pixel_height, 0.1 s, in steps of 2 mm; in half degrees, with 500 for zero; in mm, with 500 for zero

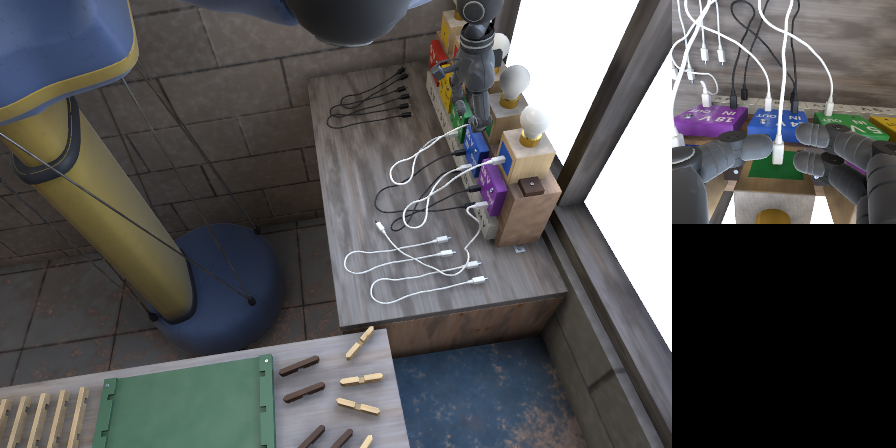R 226 672 746, 9 100 1, -13 0 99, 20, tips 0 -22 158, 15 20 160, -15 21 160. Camera 1683, -8 81 58, 100 10 0

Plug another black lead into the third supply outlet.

R457102516500500500501t500500500i500500500m500500500
